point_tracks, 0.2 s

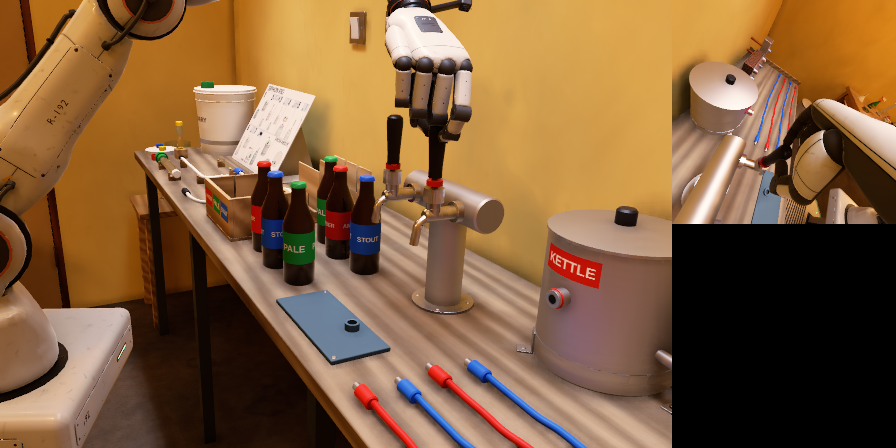R 148 -123 897, -3 95 31, 27 30 -91, 17, tips 24 39 154, 25 91 157, 9 63 90, -14 60 80, -31 59 72. Base. Camera 467, 1 -95 -31
0: (440.7, 57.0, 0.860)
1: (429.0, 138.2, 0.914)
2: (439.5, 142.6, 0.880)
3: (0.024, 0.039, 0.154)
4: (0.025, 0.091, 0.157)
5: (0.009, 0.063, 0.090)
6: (-0.014, 0.060, 0.080)
7: (-0.031, 0.059, 0.072)
base: (0.000, 0.000, 0.000)

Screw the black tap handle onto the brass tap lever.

0: (440.3, 56.3, 0.859)
1: (426.5, 137.7, 0.912)
2: (443.5, 141.8, 0.881)
3: (0.025, 0.039, 0.154)
4: (0.024, 0.094, 0.157)
5: (0.009, 0.062, 0.096)
6: (-0.015, 0.059, 0.082)
7: (-0.031, 0.059, 0.075)
